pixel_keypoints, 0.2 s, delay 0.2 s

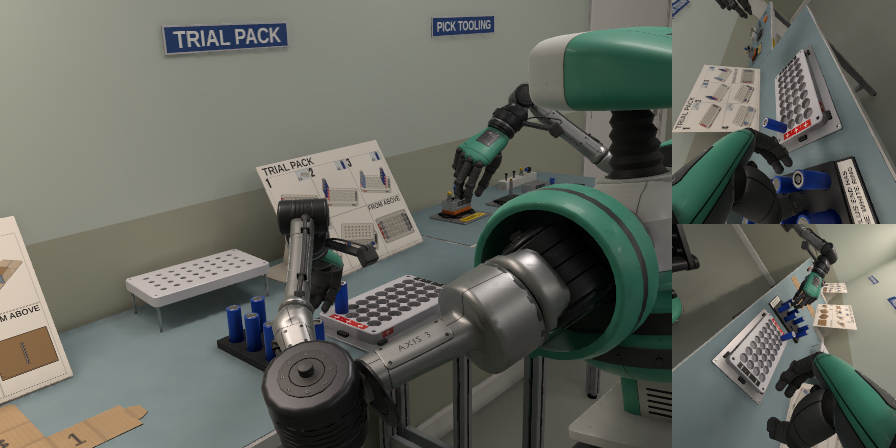R 286 -65 1354, -18 85 50, -72 23 -65, 33, tips 15 23 124, 24 71 125, 6 71 125, -10 40 67, -21 39 60. L -35 140 1071, -23 89 39, -41 27 -87, 31, tips 15 -24 124, 24 -71 125, 7 -70 125, -10 -40 66, -21 -39 60. Base. Camera 529, -6 -96 -27

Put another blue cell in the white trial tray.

R651375500640449498628455501t500499500i500500500m500500500r500500500l500500500 L495535502472639499486619503t500500500i500500500m500500500r500500499l500500500 B500500500
